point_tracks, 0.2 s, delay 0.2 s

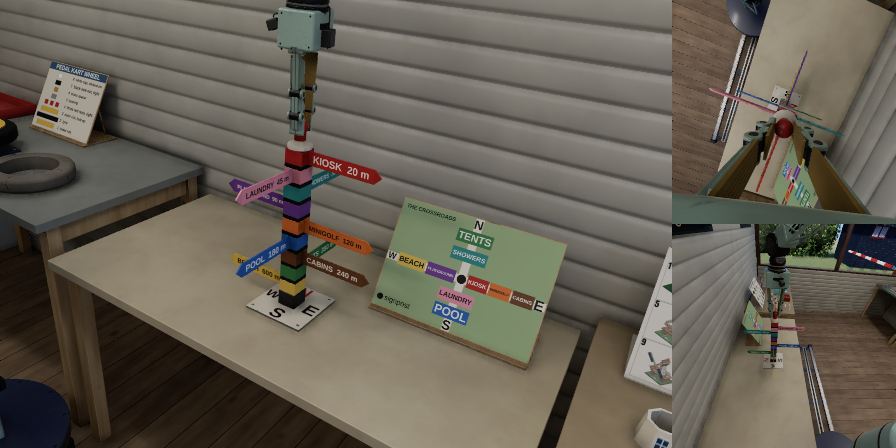R -79 -231 1230, -8 89 44, 33 -39 86, 33. Camera 839, 8 -89 -44
0: (303.1, 66.5, 1.176)
1: (295.4, 123.6, 1.207)
2: (304.6, 118.0, 1.252)

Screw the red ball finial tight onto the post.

0: (303.0, 66.4, 1.176)
1: (292.2, 121.4, 1.219)
2: (307.8, 119.8, 1.240)
